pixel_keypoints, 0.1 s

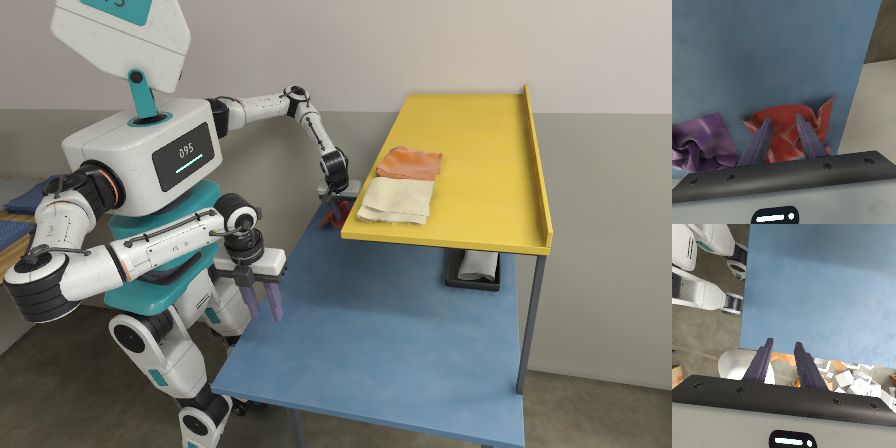R -143 183 990, 12 77 63, 96 7 -27, 39. L 36 -19 1574, 17 60 78, -96 -7 27, 44. Base. Camera 841, -9 -85 -52

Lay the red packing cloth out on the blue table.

R417569500 L504457503501491503519493503 B500500500
